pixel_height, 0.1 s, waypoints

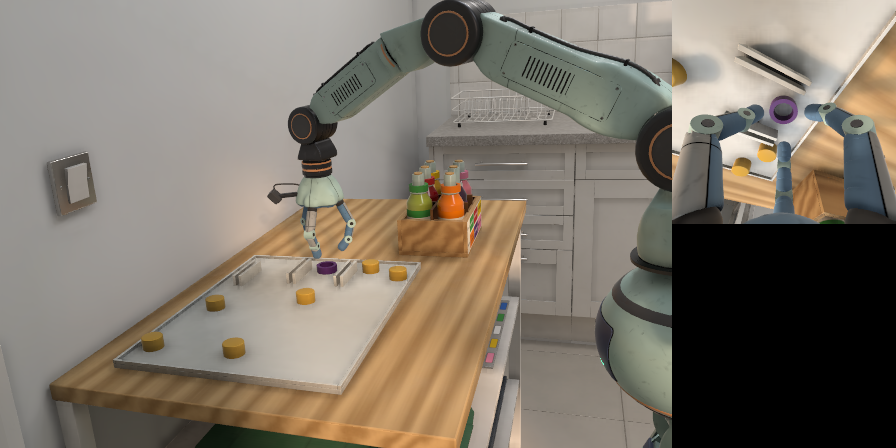R -56 415 1279, 1 100 1, 39 -1 92, 54, tips 0 -34 146, 30 18 147, -30 18 147. Base. Camera 478, -2 28 96, 100 8 0

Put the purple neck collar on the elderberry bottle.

R324247057500500501499t500500500i500500500m500499500 B501501500
